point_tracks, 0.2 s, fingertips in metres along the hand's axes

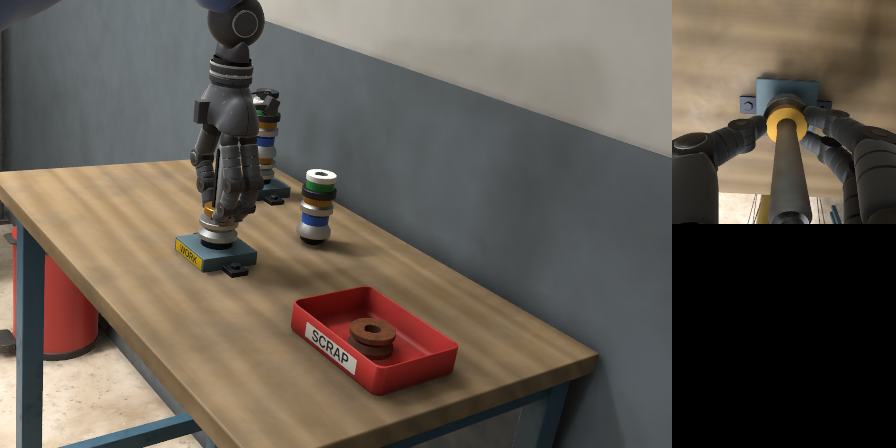R -170 -32 1198, -14 93 35, 59 36 -72, 35, tips 0 -29 176, 15 30 178, -15 29 178. Camera 497, 14 -93 -35
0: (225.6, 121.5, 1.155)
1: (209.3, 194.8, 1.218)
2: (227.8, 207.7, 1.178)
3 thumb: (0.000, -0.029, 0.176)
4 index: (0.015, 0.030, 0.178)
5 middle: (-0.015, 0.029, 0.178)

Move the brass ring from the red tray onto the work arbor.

0: (225.6, 121.6, 1.156)
1: (209.0, 194.7, 1.219)
2: (228.0, 207.9, 1.178)
3 thumb: (0.000, -0.031, 0.176)
4 index: (0.015, 0.031, 0.178)
5 middle: (-0.015, 0.030, 0.178)
